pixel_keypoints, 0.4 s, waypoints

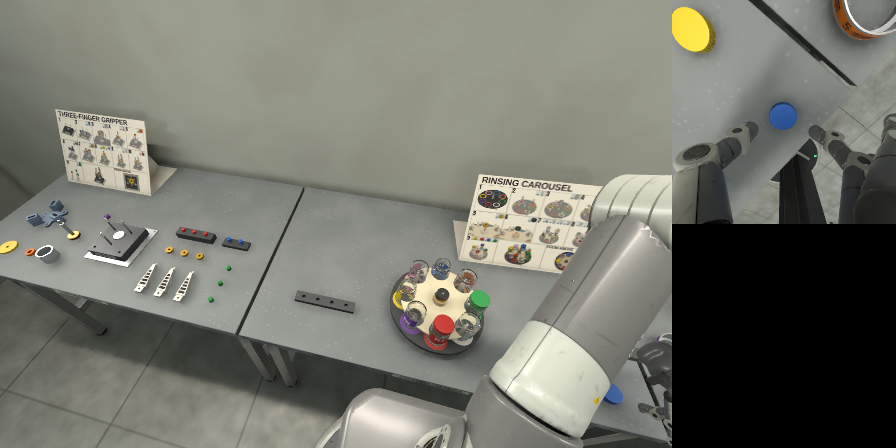R 699 388 701, 1 68 73, 34 69 -64, 68, tips 0 -47 176, 30 125 157, 0 44 178, -30 122 160. Base. Camera 854, 0 -66 -75

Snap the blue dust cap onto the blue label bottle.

R821721529767719521797769531t500505500i500500501m500495500r500503497 B500500500
